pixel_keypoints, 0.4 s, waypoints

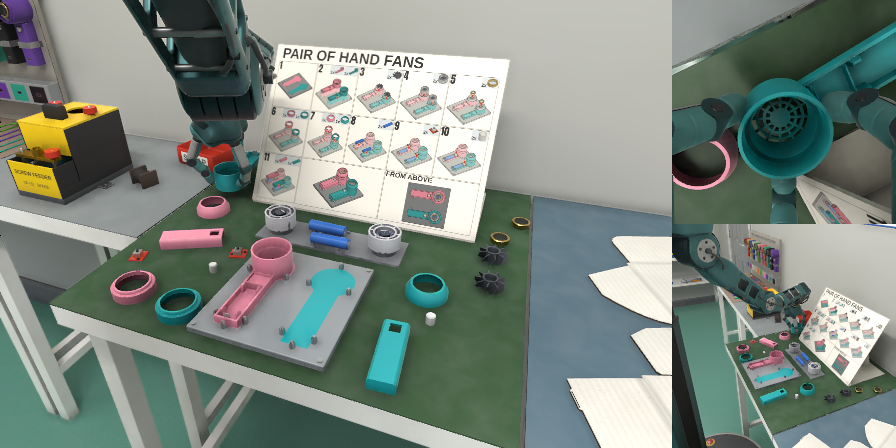R -207 -99 897, 0 69 72, 96 -20 19, 53, tips 0 -36 152, 31 18 152, -29 17 152. Base. Camera 422, 0 -86 -51

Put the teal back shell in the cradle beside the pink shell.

R390346405387422435414400441t500517494i478487491m519489492 B500500500
